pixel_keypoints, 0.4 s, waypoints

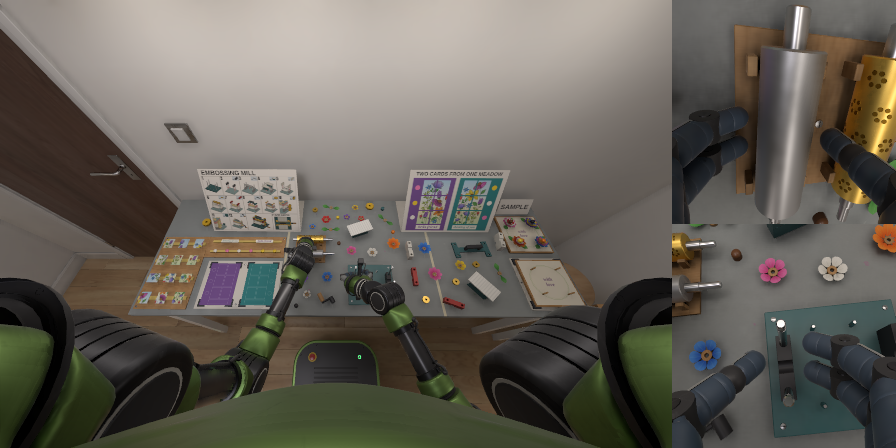R 76 187 834, 4 -5 100, 100 1 -4, 27, tips 0 -22 145, 12 22 146, -12 21 146. L -119 131 994, 0 30 95, 0 -95 30, 51, tips 0 35 145, 12 -33 146, -12 -33 146. Base. Head 0 57. Camera 938, 0 -54 -84

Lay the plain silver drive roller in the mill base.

R521589497515573497524574498t500500500i500500500m500500500 L469534500473534498472551503t500488500i500511500m500511500 B500500500
